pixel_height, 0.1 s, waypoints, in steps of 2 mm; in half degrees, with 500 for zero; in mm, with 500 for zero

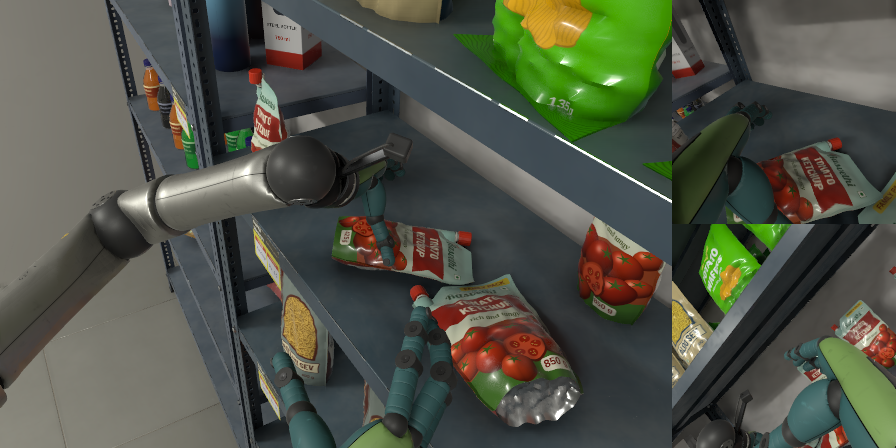R 6 363 339, -6 -16 98, 93 -37 -1, 96, tips 15 -12 123, 21 106 124, 4 106 125, -13 107 122, -28 104 102. L 73 499 694, 46 88 8, -13 16 -98, 96, tips 15 37 106, 21 -130 107, 4 -130 108, -12 -131 104, -31 -125 84. Camera 1800, -1 59 81, 100 2 0

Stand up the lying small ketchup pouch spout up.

R351345719 L404235634489498521500t500494505i500508507m500507507r500507507l501504505
